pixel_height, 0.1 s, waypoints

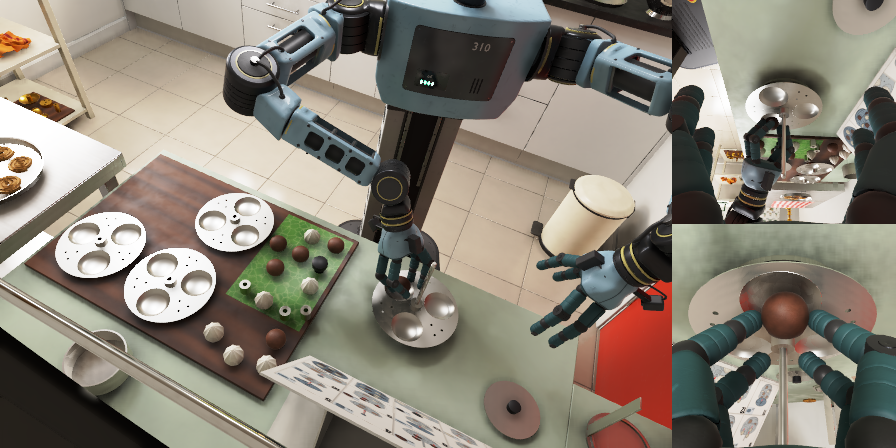R 205 716 464, 27 87 -41, 83 0 55, 31, tips 19 -23 131, 19 25 131, -19 20 130, -19 -19 130. L 404 586 363, -35 92 14, -37 0 -93, 112, tips 19 66 131, 19 -66 131, -19 -66 131, -19 66 131. Base. Camera 776, 7 76 65, 100 -9 0

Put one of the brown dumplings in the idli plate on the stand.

R405285059499500499485t500502499i500496499m500500500r500500501 L549300190 B500500500
